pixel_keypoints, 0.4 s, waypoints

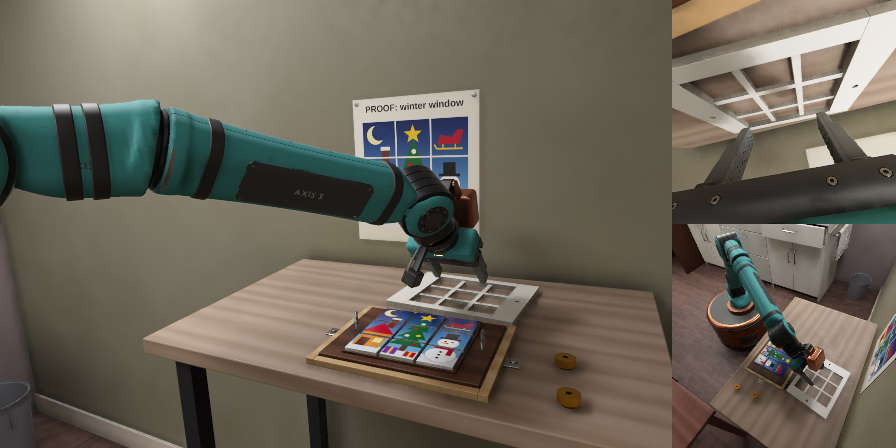R 221 87 861, 45 54 71, -82 -6 57, 74. Camera 326, -6 -98 -20

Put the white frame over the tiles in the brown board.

R607548528
